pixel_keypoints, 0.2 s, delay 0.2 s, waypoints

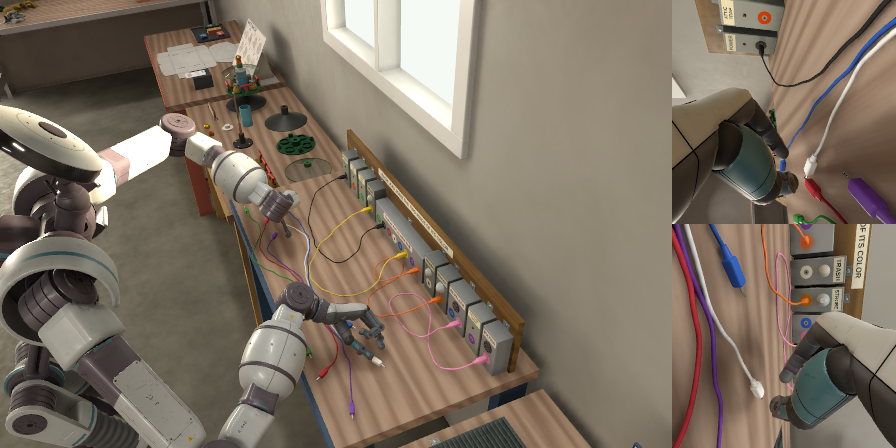R 100 328 1443, 58 81 -8, 73 -47 50, 10, tips 22 37 153, 23 80 155, 9 55 93. L -217 -51 1972, -52 21 83, -66 52 -55, 10, tips 21 -37 154, 23 -80 155, 9 -54 92. Base. Camera 1194, -7 -79 -61

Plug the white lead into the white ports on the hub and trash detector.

R510629500532690499541677501t500500500i500500500m500500500 L454465501435483499443474502t500500499i501499500m500500499 B500500500
